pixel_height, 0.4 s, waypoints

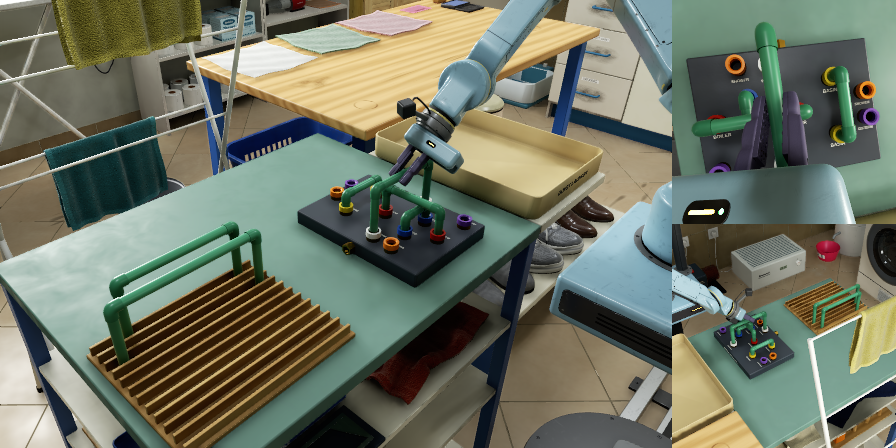R 109 478 901, -61 69 -38, -70 -24 68, 13. Camera 612, 0 54 84, 100 0 0

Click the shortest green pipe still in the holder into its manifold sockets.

R396181115500500500487
